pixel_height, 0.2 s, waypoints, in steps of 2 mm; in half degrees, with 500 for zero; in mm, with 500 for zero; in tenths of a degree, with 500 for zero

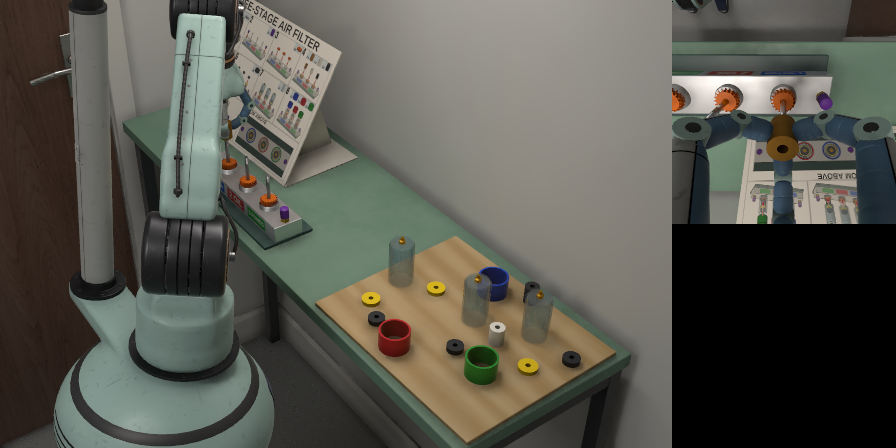R -231 1008 1700, 0 100 -1, -8 1 100, 20, tips 0 -19 131, 15 8 132, -15 8 132. Base. Camera 1991, -1 59 81, 100 1 0

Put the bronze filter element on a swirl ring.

R225133488500500500486t500505497i492496495m508495495 B500500500
